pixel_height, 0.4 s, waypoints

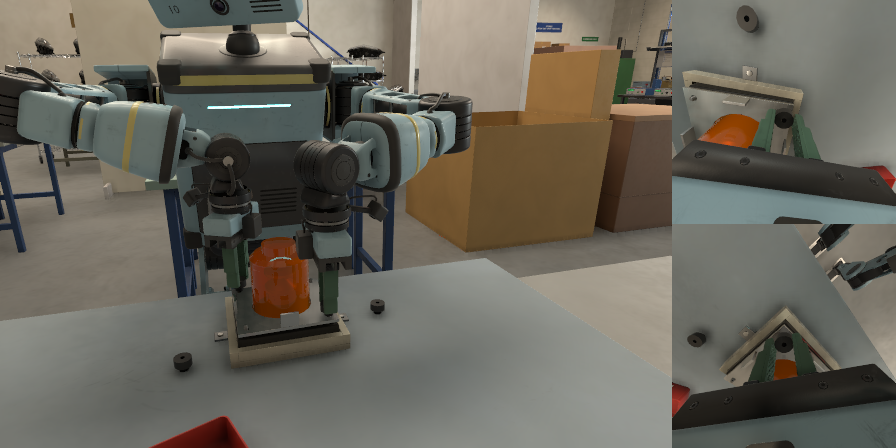R -174 328 709, 0 100 0, 24 0 97, 24. L -16 329 620, -1 100 0, 22 0 -98, 25. Base. Camera 404, 0 31 95, 100 1 0

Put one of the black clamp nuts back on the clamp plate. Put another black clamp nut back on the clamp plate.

R237276074500594500476 L328300073500594500476
